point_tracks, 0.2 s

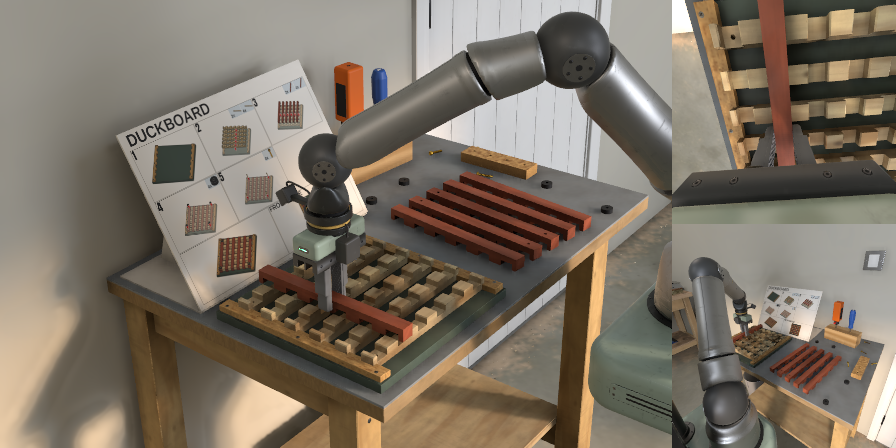R -6 110 1616, 4 88 47, 64 -38 67, 21. Base. Camera 897, -4 -89 -46
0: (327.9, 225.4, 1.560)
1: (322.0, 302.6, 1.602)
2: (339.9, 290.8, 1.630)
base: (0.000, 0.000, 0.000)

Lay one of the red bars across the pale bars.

0: (328.2, 231.6, 1.565)
1: (326.9, 305.3, 1.614)
2: (335.7, 299.5, 1.628)
